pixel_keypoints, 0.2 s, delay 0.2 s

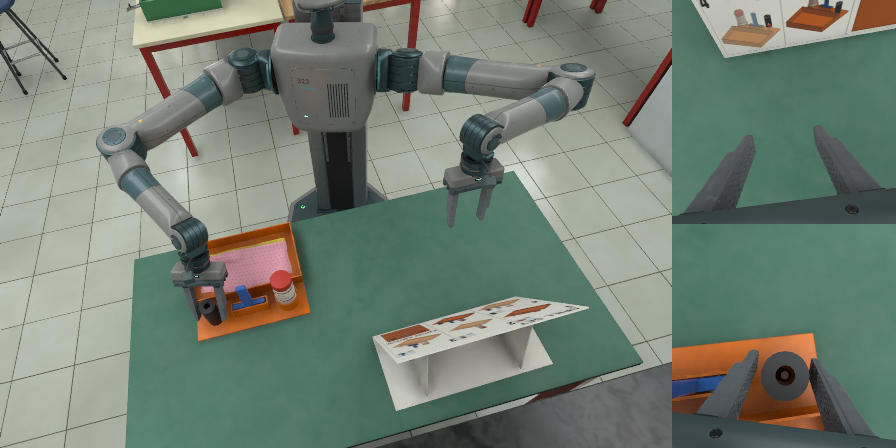R -343 250 1127, 5 86 51, -100 2 6, 62. L 337 -16 1071, 10 68 72, -97 23 -9, 72. Base. Camera 1096, -6 -57 -82

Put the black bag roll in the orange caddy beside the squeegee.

R363569483 L634438500 B500500500
